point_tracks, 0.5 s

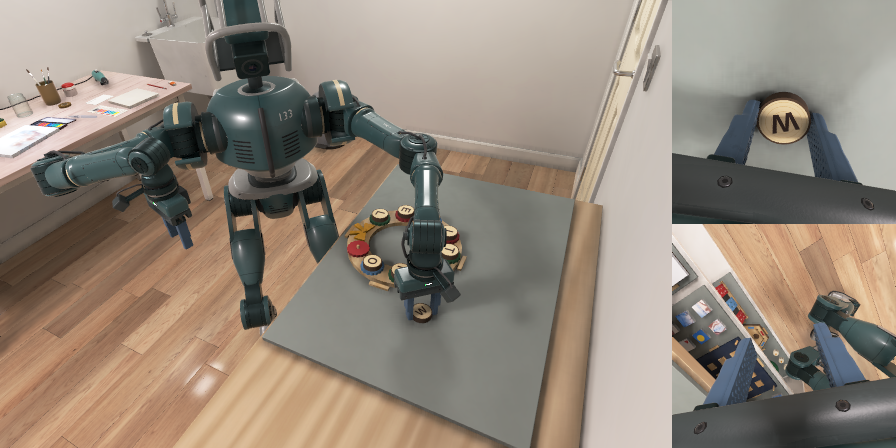R -356 30 983, 7 78 62, -71 -40 58, 54. L 185 187 928, 8 78 62, -98 19 -11, 44. Base. Camera 760, -7 -78 -62
0: (162.6, 192.6, 0.909)
1: (187.5, 242.8, 0.961)
2: (171.5, 229.4, 1.004)
10: (423.4, 269.8, 0.854)
11: (406.4, 312.8, 0.924)
12: (434.9, 306.5, 0.932)
base: (0.000, 0.000, 0.000)

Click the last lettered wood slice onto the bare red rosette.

0: (162.5, 192.8, 0.909)
1: (187.5, 243.0, 0.961)
2: (171.4, 229.5, 1.004)
10: (423.1, 258.7, 0.839)
11: (408.3, 303.1, 0.909)
12: (432.4, 297.2, 0.916)
